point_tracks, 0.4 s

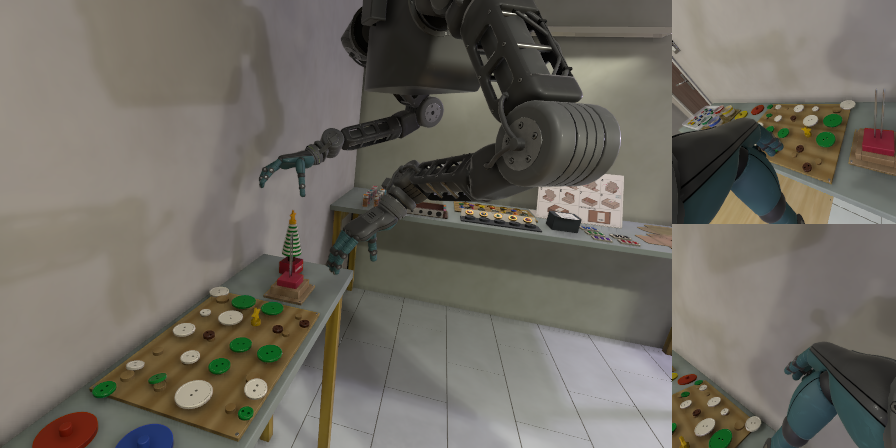R -152 -105 1010, -21 92 -33, -95 -27 -16, 96, tips 15 -12 123, 21 106 124, 4 106 125, -13 107 122. L 39 83 806, -18 88 43, 86 -7 51, 96, tips 15 12 123, 21 -106 124, 4 -106 125, -13 -107 122. Base. Camera 479, 7 -95 -30
0: (292.4, 150.4, 1.050)
1: (301.5, 192.0, 1.019)
2: (262.1, 180.4, 1.001)
3: (0.015, -0.012, 0.123)
4: (0.021, 0.106, 0.124)
5: (0.004, 0.106, 0.125)
6: (-0.013, 0.107, 0.122)
10: (363.4, 211.9, 0.754)
11: (372.4, 256.0, 0.836)
12: (330.2, 262.5, 0.776)
13: (0.015, 0.012, 0.123)
14: (0.021, -0.106, 0.124)
15: (0.004, -0.106, 0.125)
16: (-0.013, -0.107, 0.122)
base: (0.000, 0.000, 0.000)

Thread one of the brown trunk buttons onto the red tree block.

0: (292.5, 150.5, 1.050)
1: (301.7, 192.0, 1.020)
2: (262.2, 180.5, 1.002)
10: (363.5, 211.9, 0.755)
11: (372.6, 256.0, 0.836)
12: (330.4, 262.5, 0.776)
base: (0.027, 0.043, -0.230)
